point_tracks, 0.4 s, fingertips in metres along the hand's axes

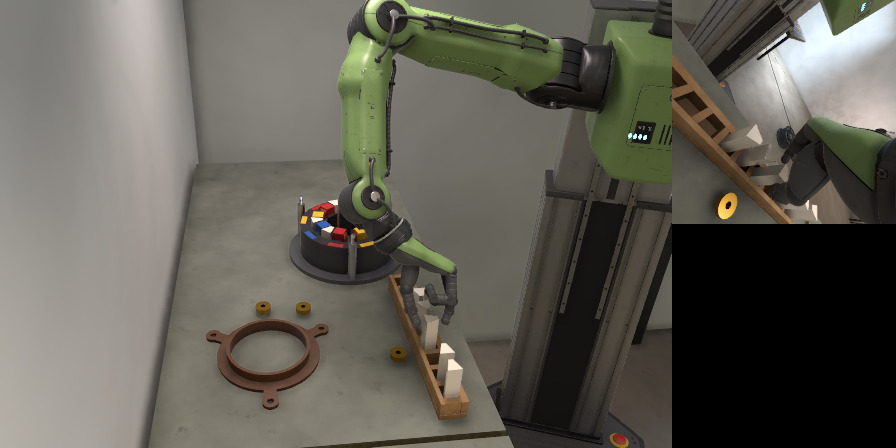R 154 152 1013, 5 100 6, 99 -6 13, 20, tips 15 22 125, 15 71 126, 6 43 74, -9 40 66. Base. Camera 725, 2 -86 -50
0: (427.4, 242.9, 1.005)
1: (418.4, 317.5, 1.010)
2: (442.1, 315.6, 1.016)
3 thumb: (0.015, 0.022, 0.125)
4 index: (0.015, 0.071, 0.126)
5 middle: (0.006, 0.043, 0.074)
6 ring: (-0.009, 0.040, 0.066)
base: (0.000, 0.000, 0.000)

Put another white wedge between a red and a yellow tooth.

0: (427.6, 242.6, 1.005)
1: (419.6, 317.1, 1.011)
2: (441.3, 315.4, 1.015)
3 thumb: (0.015, 0.026, 0.125)
4 index: (0.015, 0.066, 0.126)
5 middle: (0.006, 0.044, 0.074)
